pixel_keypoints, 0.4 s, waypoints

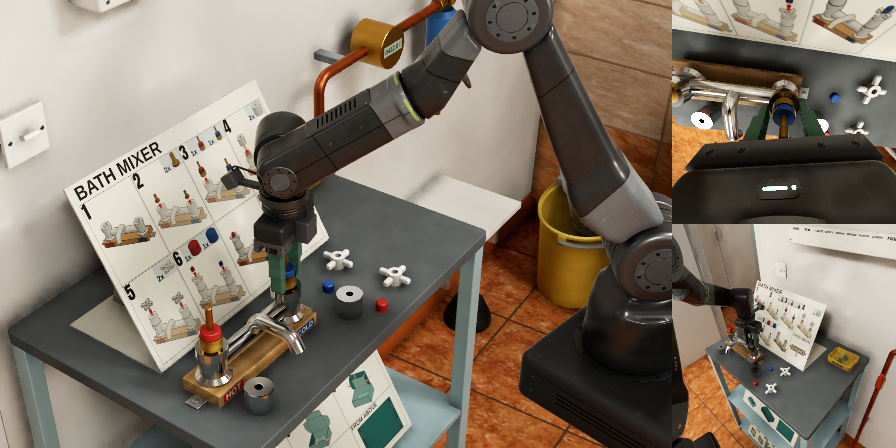R -75 76 1583, 0 83 56, 39 -51 77, 43. Base. Camera 1046, 0 -83 -56

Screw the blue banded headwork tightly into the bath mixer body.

R448474500446581510452568490 B500500500
